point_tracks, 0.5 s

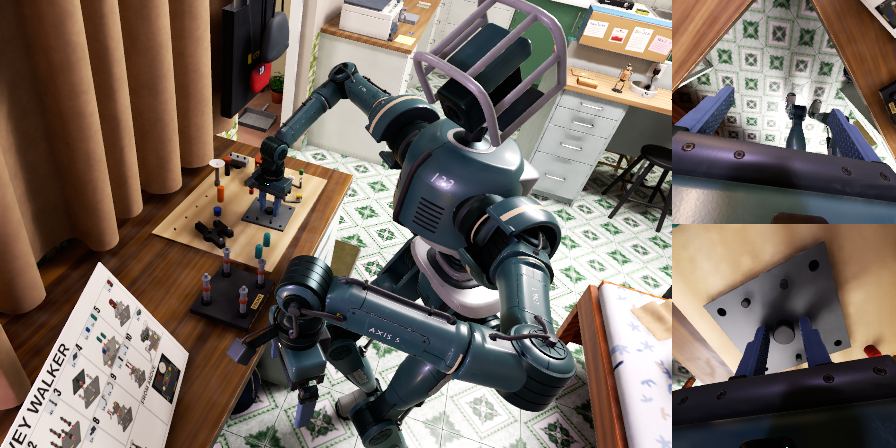R -202 -45 1465, -15 77 62, -89 -38 26, 36. L -69 238 720, -15 77 62, -37 -62 69, 110. Base. Camera 930, 15 -77 -62
0: (271.1, 175.3, 1.391)
1: (276.4, 211.7, 1.458)
2: (260.5, 204.9, 1.472)
10: (296.6, 331.4, 0.646)
11: (276.4, 347.4, 0.765)
12: (302.6, 421.8, 0.675)
base: (0.000, 0.000, 0.000)

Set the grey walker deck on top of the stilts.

0: (271.0, 175.3, 1.391)
1: (271.2, 209.5, 1.462)
2: (265.5, 207.0, 1.467)
